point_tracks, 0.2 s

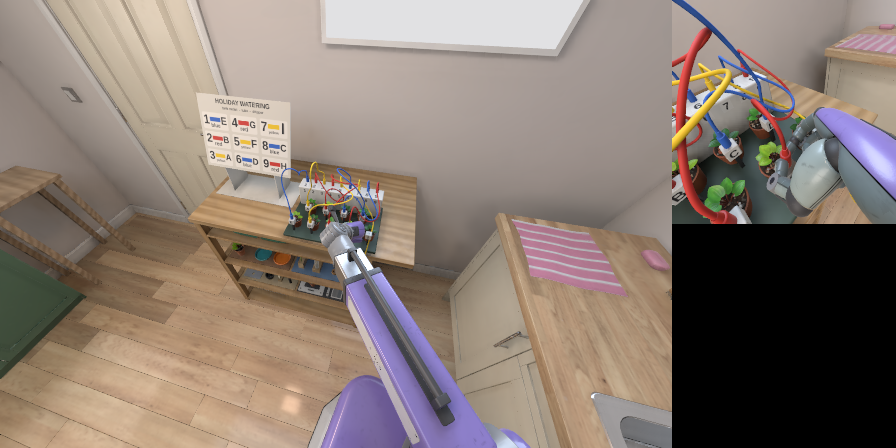R 49 14 908, -25 2 97, 96 -10 25, 0, tips 20 37 103, 19 57 103, 7 32 70, -8 29 64, -17 31 56. Base. Head 25 48. Camera 1679, 0 -67 -74
0: (357.9, 226.2, 0.791)
1: (345.0, 226.7, 0.905)
2: (349.8, 226.2, 0.910)
3: (0.020, 0.037, 0.103)
4: (0.019, 0.057, 0.103)
5: (0.007, 0.032, 0.070)
6: (-0.008, 0.029, 0.064)
7: (-0.017, 0.031, 0.056)
base: (0.000, 0.000, 0.000)
head: (0.443, 0.837)

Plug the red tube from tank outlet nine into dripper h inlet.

0: (357.5, 228.1, 0.799)
1: (344.7, 228.4, 0.913)
2: (349.6, 227.9, 0.918)
3: (0.022, 0.061, 0.085)
4: (0.025, 0.034, 0.083)
5: (0.007, 0.032, 0.069)
6: (-0.009, 0.029, 0.062)
7: (-0.016, 0.031, 0.057)
